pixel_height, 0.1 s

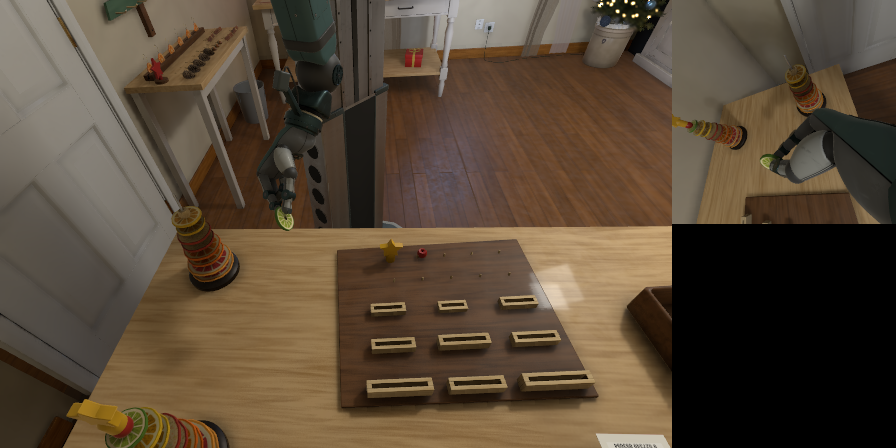R -114 364 397, 14 41 -90, -79 60 15, 0, tips 15 37 124, 18 51 125, 6 45 63. Base. Camera 564, -5 71 70, 100 7 0

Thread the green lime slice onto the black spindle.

R253197214485530482501t503510497i501491496m500500500 B500500500
